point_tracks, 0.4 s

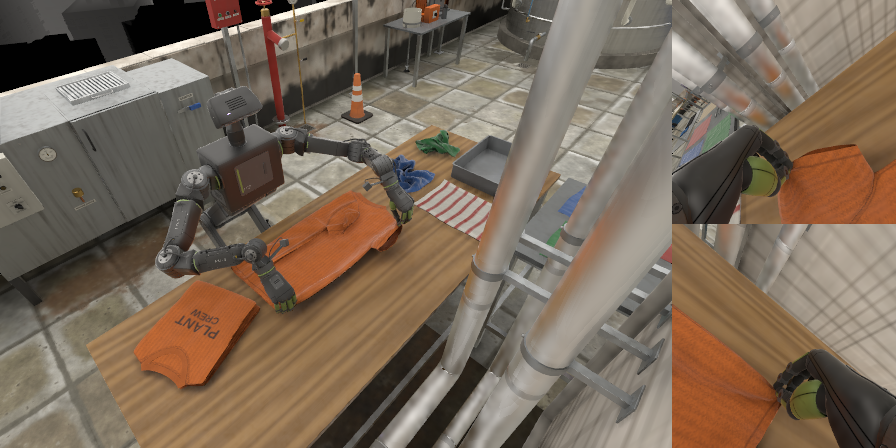R -163 267 1237, 3 73 69, 71 47 -53, 0, tips 18 50 121, 24 58 126, 4 54 124, -12 51 122, -27 53 109. L 235 -10 1396, 4 73 68, -70 -47 54, 0, tips 15 -50 120, 20 -56 125, 4 -53 124, -13 -50 122, -28 -52 109. Base. Camera 1113, -4 -73 -68
0: (281.6, 280.7, 1.155)
1: (284.3, 301.2, 1.243)
2: (288.1, 304.7, 1.232)
3: (0.018, 0.050, 0.121)
4: (0.024, 0.058, 0.126)
5: (0.004, 0.054, 0.124)
6: (-0.012, 0.051, 0.122)
7: (-0.027, 0.053, 0.109)
10: (400.0, 195.5, 1.314)
11: (395.2, 219.2, 1.401)
12: (399.4, 221.6, 1.390)
13: (0.015, -0.050, 0.120)
14: (0.020, -0.056, 0.125)
15: (0.004, -0.053, 0.124)
16: (-0.013, -0.050, 0.122)
17: (-0.028, -0.052, 0.109)
base: (0.000, 0.000, 0.000)

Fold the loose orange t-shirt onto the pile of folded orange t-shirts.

0: (278.9, 276.4, 1.154)
1: (281.8, 297.3, 1.241)
2: (285.6, 300.7, 1.231)
3: (0.019, 0.068, 0.111)
4: (0.020, 0.040, 0.118)
5: (0.005, 0.049, 0.121)
6: (-0.012, 0.052, 0.122)
10: (392.0, 184.6, 1.316)
11: (387.7, 208.9, 1.403)
12: (391.8, 211.3, 1.393)
13: (0.018, -0.068, 0.111)
14: (0.020, -0.040, 0.119)
15: (0.004, -0.047, 0.121)
16: (-0.013, -0.051, 0.122)
